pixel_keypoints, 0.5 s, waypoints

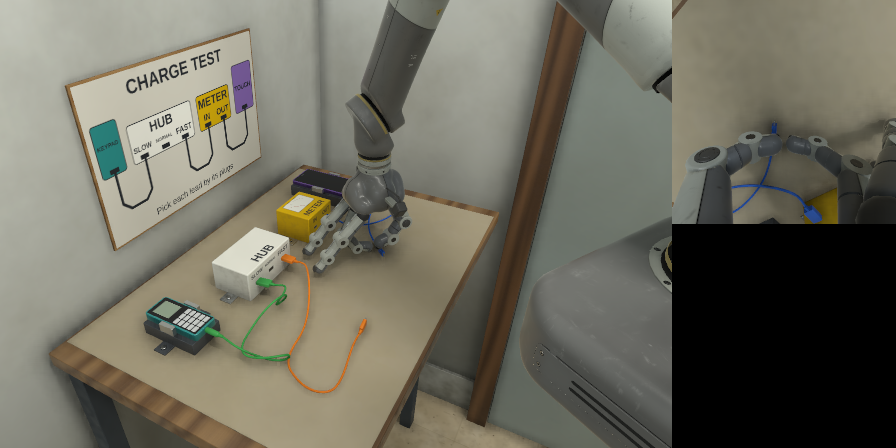R 74 46 996, 3 84 55, -93 23 -30, 4, tips 0 -14 157, 30 124 157, 0 13 160, -30 124 157. Base. Camera 591, 0 -84 -54

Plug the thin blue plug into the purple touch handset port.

R544457508549532509536538507t500500501m500500500r500500500 B500500500
